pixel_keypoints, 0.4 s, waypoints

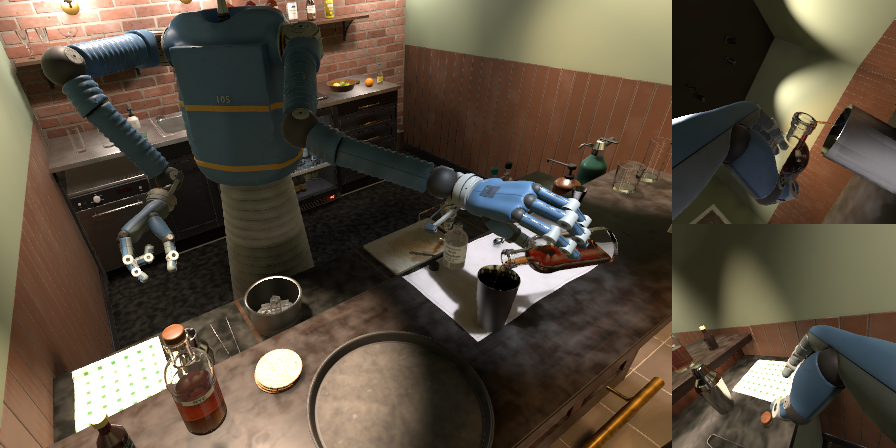R -518 132 1159, 44 88 -16, -78 29 -55, 32, tips 26 35 198, 28 115 200, 11 70 120, -19 65 106. L 475 56 859, 76 64 -10, -6 23 97, 69, tips 26 -27 198, 37 -121 200, 8 -123 200, -22 -114 193. Camera 1778, -6 -84 -54

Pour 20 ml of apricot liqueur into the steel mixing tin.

R306512500328563498313570502t500499500i500500500m500500500r500500500 L674483500709540492730531508t501454488i499527494m500515496r500501500
